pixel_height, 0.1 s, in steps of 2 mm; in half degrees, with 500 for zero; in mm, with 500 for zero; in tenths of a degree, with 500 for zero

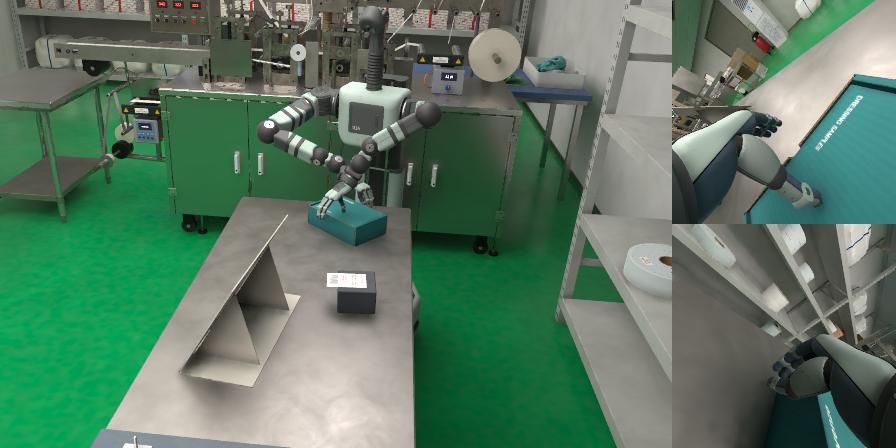R 150 965 2145, 26 93 -26, 67 -37 -65, 8, tips 12 29 105, 17 50 105, 3 49 105, -10 50 102. L 15 930 1995, -6 100 -4, 79 8 61, 81, tips 13 15 101, 17 -94 102, 3 -94 102, -10 -95 100. Base. Camera 1814, 1 44 90, 100 -3 0

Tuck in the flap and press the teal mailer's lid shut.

R366205424500500500501t500500500i500500500m500500500r500500500 L330212442500500500500t500498501i500501500m500500500r500500500 B500500500
